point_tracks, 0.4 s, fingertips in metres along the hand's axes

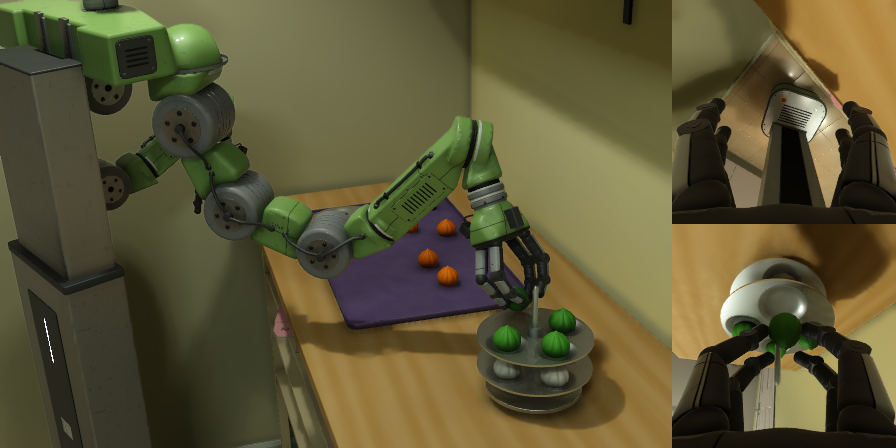R 292 111 1415, 32 95 -4, 83 -26 50, 34, tips 19 -23 146, 18 27 147, -18 19 145, -18 -20 145. L -256 -30 2107, 6 92 38, 83 17 -53, 126, tips 18 74 147, 18 -74 147, -18 -74 147, -18 74 147. Base. Camera 1663, -6 -92 -38
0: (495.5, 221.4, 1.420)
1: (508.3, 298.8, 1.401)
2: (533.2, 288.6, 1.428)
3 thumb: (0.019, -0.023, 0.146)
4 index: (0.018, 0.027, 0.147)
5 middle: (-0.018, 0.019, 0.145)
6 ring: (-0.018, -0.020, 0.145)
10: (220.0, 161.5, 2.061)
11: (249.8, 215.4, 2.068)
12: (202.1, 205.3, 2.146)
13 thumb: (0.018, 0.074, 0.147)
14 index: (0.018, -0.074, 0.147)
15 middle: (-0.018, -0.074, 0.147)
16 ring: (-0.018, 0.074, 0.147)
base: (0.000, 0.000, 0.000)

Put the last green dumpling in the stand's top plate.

0: (495.0, 236.4, 1.429)
1: (511.2, 312.0, 1.414)
2: (529.1, 304.4, 1.434)
3 thumb: (0.019, -0.021, 0.146)
4 index: (0.018, 0.024, 0.147)
5 middle: (-0.018, 0.020, 0.145)
10: (220.0, 161.5, 2.061)
11: (249.8, 215.3, 2.067)
12: (202.1, 205.3, 2.145)
